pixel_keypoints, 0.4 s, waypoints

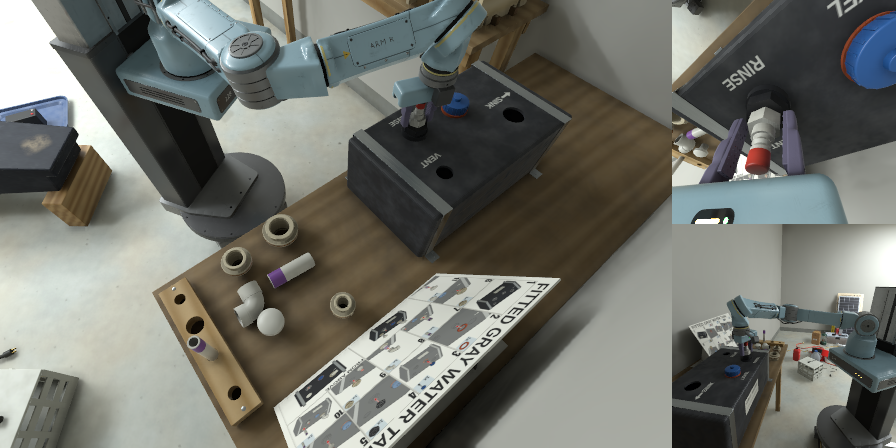R 186 -224 737, 0 51 86, 95 -26 15, 42. Camera 729, -1 -51 -86

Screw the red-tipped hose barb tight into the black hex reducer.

R597253508578344494589318518
